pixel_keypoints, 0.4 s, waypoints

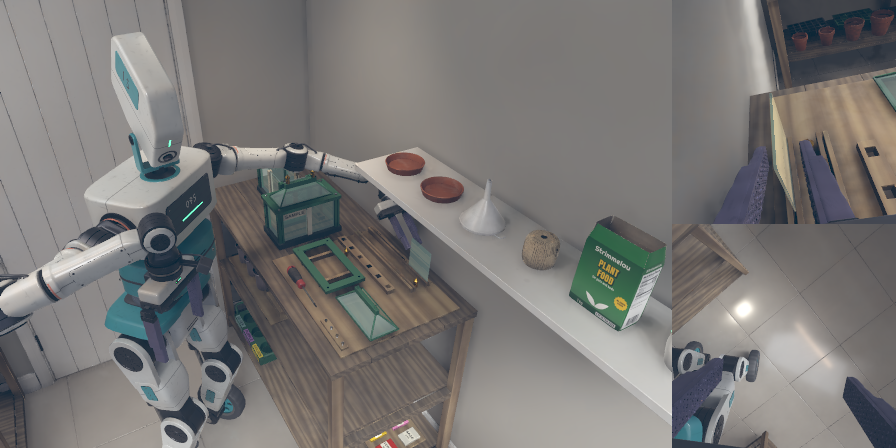R -331 231 1118, 0 83 56, -32 53 -79, 128. L 255 66 1747, 40 88 -23, -88 30 -37, 34. Base. Camera 1159, 0 -83 -56

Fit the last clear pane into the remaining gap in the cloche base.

R335596500 L561485499573533503579530495 B500500500
